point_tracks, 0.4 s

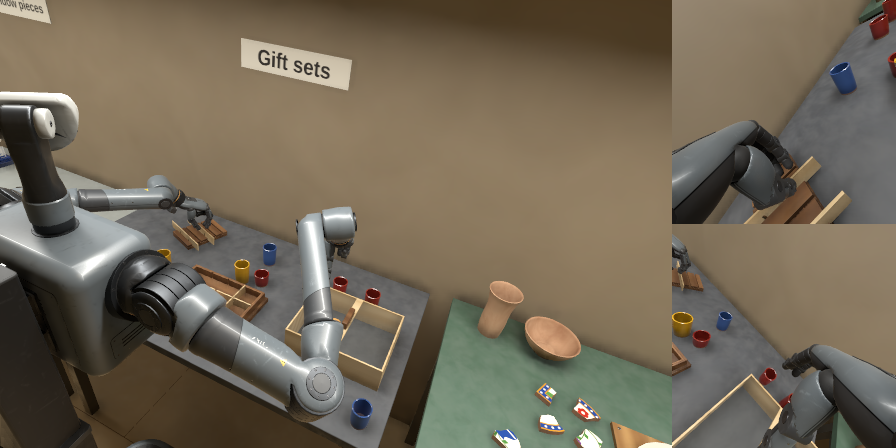R -11 107 1047, -12 84 52, 20 -50 85, 96, tips 17 -13 122, 29 106 123, 6 107 125, -13 41 67. L -510 6 1445, -3 80 60, -80 34 -49, 11, tips 16 -33 123, 25 -61 125, 6 -60 124, -13 -40 67. Base. Camera 1737, 12 -84 -53
0: (336.5, 225.2, 0.984)
1: (326.5, 274.6, 0.998)
2: (335.2, 250.1, 1.096)
3: (0.017, -0.013, 0.122)
4: (0.029, 0.106, 0.123)
5: (0.006, 0.107, 0.125)
6: (-0.013, 0.041, 0.067)
10: (195.0, 198.0, 1.373)
11: (197.1, 225.9, 1.437)
12: (205.1, 223.1, 1.452)
13: (0.016, -0.033, 0.123)
14: (0.025, -0.061, 0.125)
15: (0.006, -0.060, 0.124)
16: (-0.013, -0.040, 0.067)
base: (0.000, 0.000, 0.000)

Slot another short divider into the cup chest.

0: (336.6, 225.3, 0.984)
1: (326.6, 274.7, 0.998)
2: (335.2, 250.1, 1.096)
4: (0.029, 0.106, 0.124)
10: (193.7, 195.7, 1.418)
11: (195.7, 222.8, 1.483)
12: (203.0, 219.6, 1.500)
14: (0.024, -0.061, 0.125)
16: (-0.013, -0.040, 0.066)
